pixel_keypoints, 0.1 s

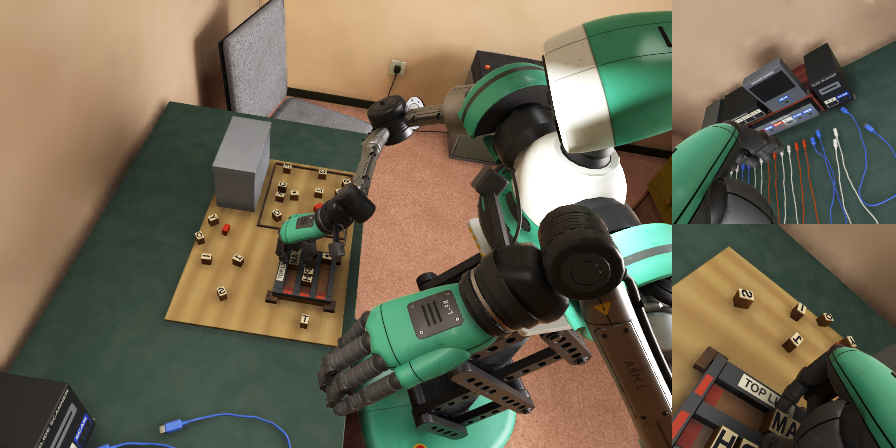R -92 80 1064, -12 66 74, -98 -19 0, 10, tips 15 30 125, 16 64 126, 6 45 63, -10 43 55, -22 42 51. L 51 143 492, -12 66 74, 98 -6 21, 96, tips 15 12 123, 21 -106 124, 4 -106 125, -13 -107 122, -28 -104 102. Base. Camera 902, 12 -66 -74

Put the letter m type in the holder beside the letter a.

R461495501466552501450547501t500498500i500503500m500500500r500500500l500500500 L577613500 B500500500
